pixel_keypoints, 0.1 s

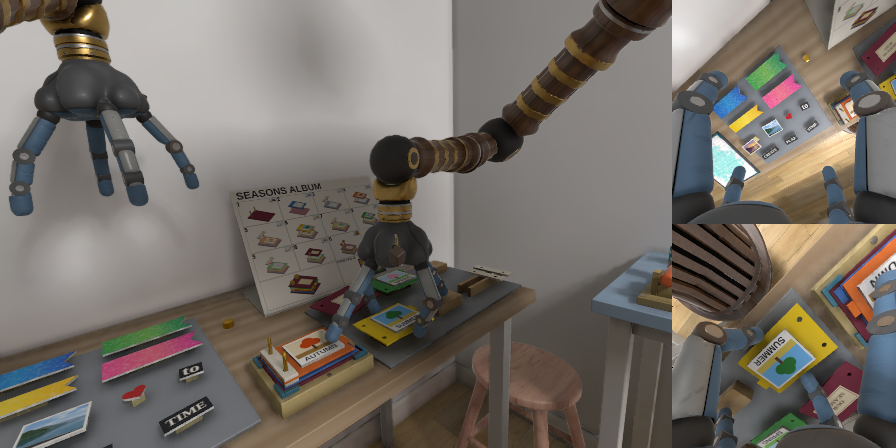R 110 169 574, 4 99 16, -59 -11 80, 85, tips 0 -53 179, 142 0 161, 0 51 179, -141 0 162. L -336 -53 484, 8 96 25, 71 -23 67, 195, tips 0 110 179, 110 0 179, 0 -110 179, -110 0 179. Base. Camera 1125, -8 -98 -19

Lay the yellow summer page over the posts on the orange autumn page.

R556531496577639507541615487t500502500i499500501m500497499r500500499 L263326500 B500500500
